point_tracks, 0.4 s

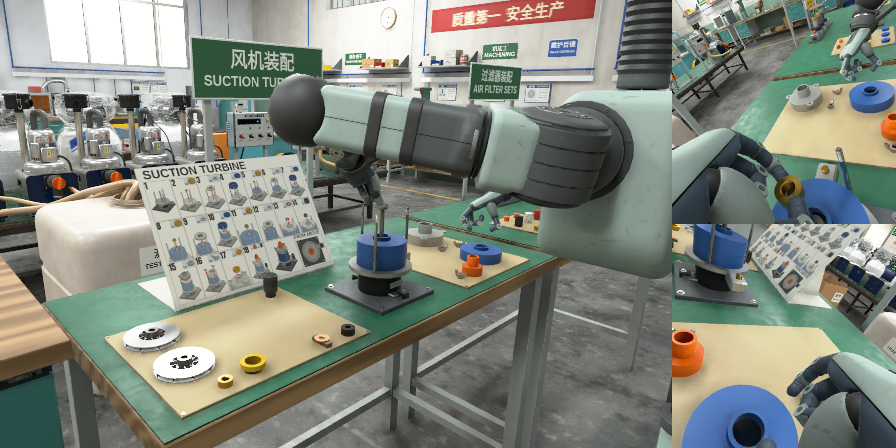R 380 21 1292, -6 98 -18, -99 -5 10, 28, tips 13 12 90, 13 67 91, 5 37 62, -8 34 55. L 98 -32 1032, 43 87 24, 0 26 -96, 8, tips 16 -24 91, 15 -52 92, 5 -37 52, -9 -36 46. Base. Camera 416, 1 -97 -26
0: (480.3, 186.7, 1.314)
1: (489.1, 231.5, 1.290)
2: (470.5, 230.7, 1.295)
3: (0.013, 0.012, 0.090)
4: (0.013, 0.067, 0.091)
5: (0.005, 0.037, 0.062)
6: (-0.008, 0.034, 0.055)
10: (358.0, 155.9, 1.003)
11: (382.5, 209.4, 1.018)
12: (381.2, 206.2, 1.045)
13: (0.016, -0.024, 0.091)
14: (0.015, -0.052, 0.092)
15: (0.005, -0.037, 0.052)
16: (-0.009, -0.036, 0.046)
base: (0.000, 0.000, 0.000)

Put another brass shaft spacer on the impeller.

0: (480.3, 186.7, 1.313)
1: (489.2, 231.5, 1.290)
2: (470.5, 230.7, 1.295)
3: (0.013, 0.011, 0.090)
10: (358.0, 157.8, 1.004)
11: (382.2, 210.8, 1.023)
12: (381.3, 208.5, 1.042)
13: (0.017, -0.036, 0.086)
14: (0.017, -0.041, 0.086)
